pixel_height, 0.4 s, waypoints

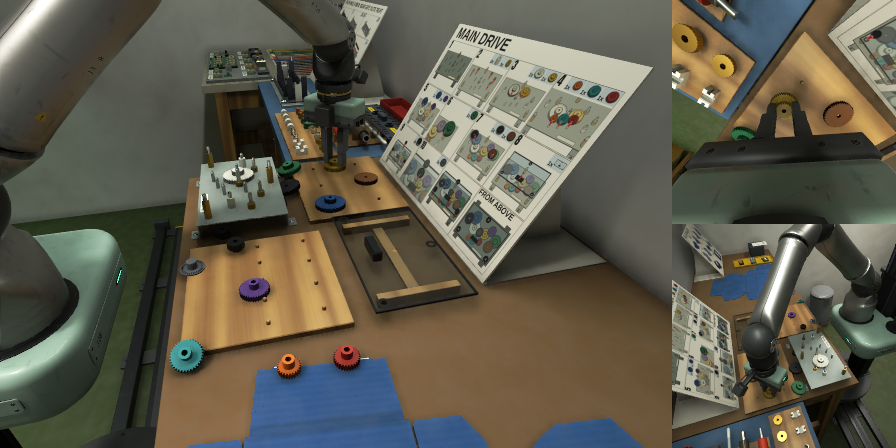R -8 331 790, 0 100 0, 85 0 -52, 22. Base. Camera 362, -1 53 85, 100 2 0

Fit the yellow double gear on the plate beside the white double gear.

R332149049500499499496 B500501500
